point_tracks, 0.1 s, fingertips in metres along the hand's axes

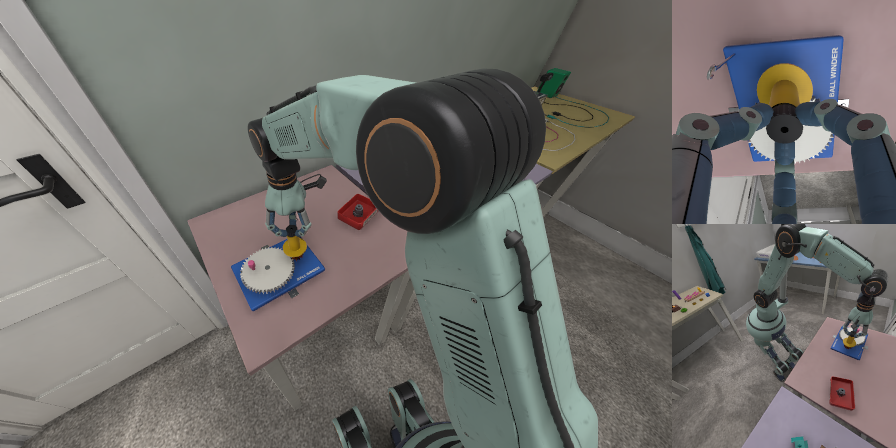R -112 12 652, 0 68 73, -1 73 -68, 22, tips 0 -18 146, 17 9 146, -16 10 146. Base. Head -23 47. Camera 616, 0 -69 -73
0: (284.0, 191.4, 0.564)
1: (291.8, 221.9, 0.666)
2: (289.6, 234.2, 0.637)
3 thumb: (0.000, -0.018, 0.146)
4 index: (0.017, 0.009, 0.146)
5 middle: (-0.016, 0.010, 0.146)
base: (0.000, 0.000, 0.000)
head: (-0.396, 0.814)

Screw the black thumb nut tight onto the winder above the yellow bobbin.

0: (283.9, 191.3, 0.564)
1: (293.6, 224.5, 0.660)
2: (287.8, 231.4, 0.644)
3 thumb: (0.000, 0.009, 0.130)
4 index: (-0.016, -0.009, 0.121)
5 middle: (0.015, -0.010, 0.121)
